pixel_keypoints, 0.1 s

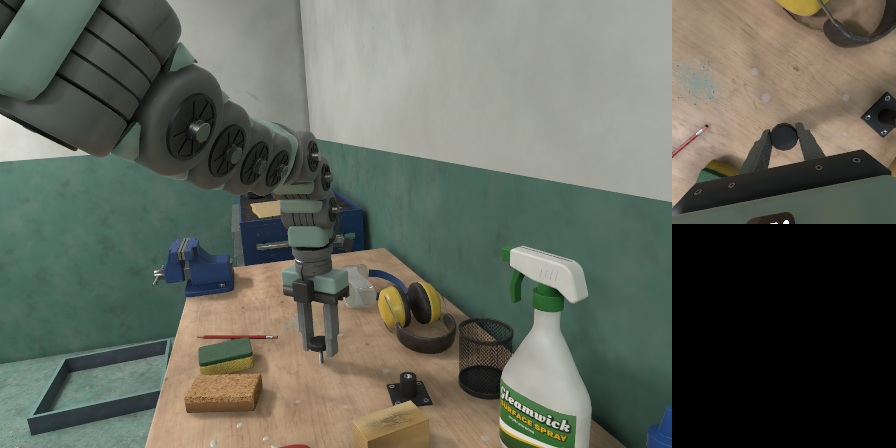R -29 219 802, 6 97 24, 84 7 -53, 40. Base. Camera 434, -7 -97 -23

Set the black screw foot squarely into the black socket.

R479583497473671492496680501
